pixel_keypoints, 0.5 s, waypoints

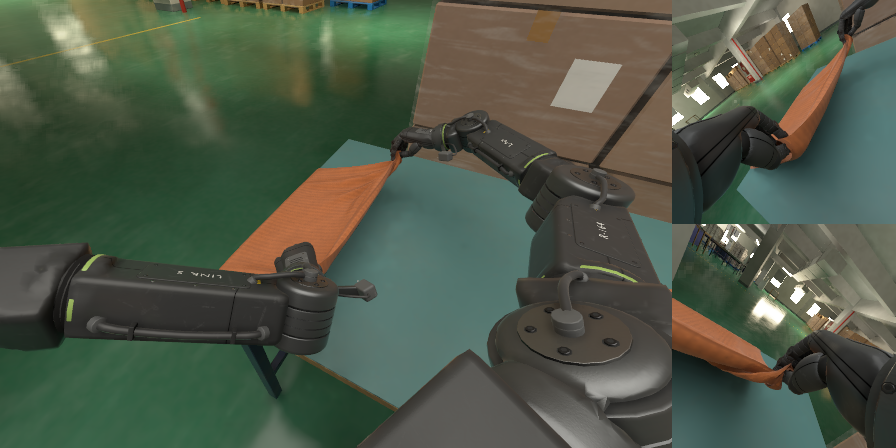R 162 -177 777, -38 50 78, -70 -71 11, 0, tips 7 44 100, 19 44 105, 2 51 108, -10 40 102, -23 42 92. L -42 88 514, 8 45 89, 33 83 -45, 0, tips 13 -45 99, 18 -52 106, 2 -43 104, -11 -42 103, -23 -43 92. Base. Head -35 45. Camera 559, 0 -70 -71

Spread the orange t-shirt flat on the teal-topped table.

R588349498564405498556394499t510523484i497483491m502485492r500501500l500501500 L463534498478583496474563501t504479485i499524489m501507496r500499500l500500500 B467484500 E504498
